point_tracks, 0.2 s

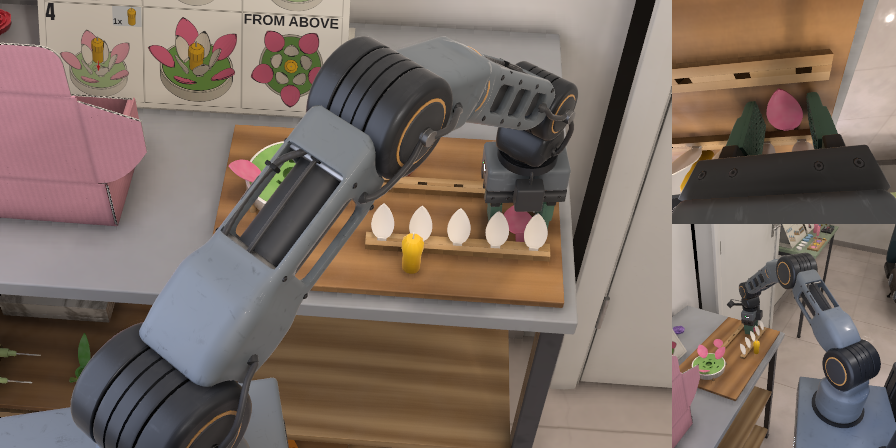R 225 -10 1354, 2 67 74, 100 -2 0, 48. Camera 1069, 0 -64 -77
0: (528.0, 144.2, 1.265)
1: (489.2, 215.1, 1.354)
2: (544.4, 214.1, 1.354)

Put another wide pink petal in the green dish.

0: (527.6, 144.7, 1.265)
1: (497.4, 215.5, 1.354)
2: (535.6, 214.8, 1.354)
